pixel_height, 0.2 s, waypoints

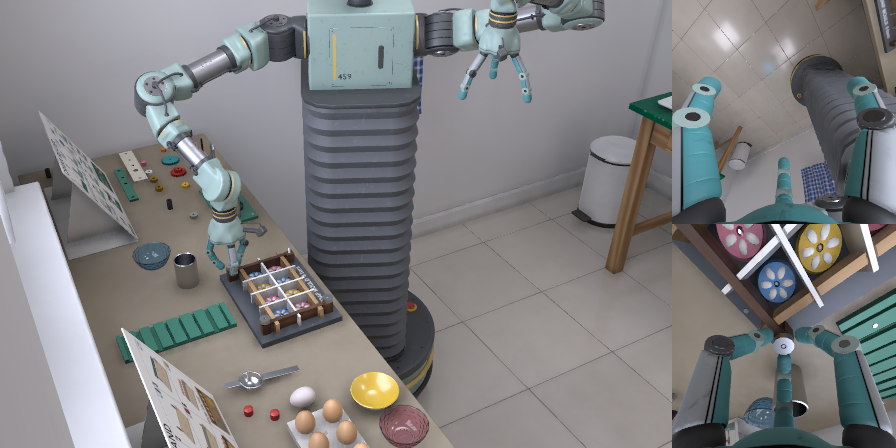R -278 1138 1482, 0 100 0, -63 0 -77, 30, tips 0 -23 146, 20 11 146, -20 12 146. L 358 694 1564, 0 100 0, -93 0 -37, 142, tips 0 82 147, 71 -41 147, -71 -41 147. Base. Camera 1200, 0 56 83, 100 1 0

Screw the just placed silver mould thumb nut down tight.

R230264062500427500499t500500500i500500500m500500500 L493087506 B500500500
